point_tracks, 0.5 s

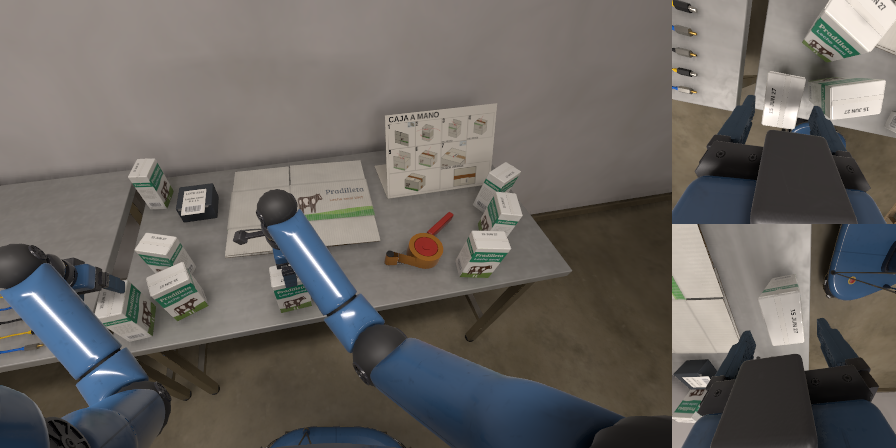R -120 102 778, -3 58 81, 25 79 -56, 90. L -550 156 730, -7 38 92, 97 -19 15, 78. Base. Head 0 52. Camera 881, 0 -62 -78
0: (281.6, 237.6, 0.681)
1: (283.1, 245.7, 0.809)
2: (290.5, 283.9, 0.747)
10: (60.5, 278.6, 0.619)
11: (121.2, 285.3, 0.737)
12: (75.6, 294.5, 0.722)
base: (0.000, 0.000, 0.000)
head: (0.001, 0.900)

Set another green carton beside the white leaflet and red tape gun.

0: (283.2, 248.3, 0.725)
1: (285.3, 256.6, 0.852)
2: (292.7, 292.6, 0.787)
10: (60.7, 278.4, 0.619)
11: (121.3, 285.2, 0.737)
12: (75.7, 294.4, 0.722)
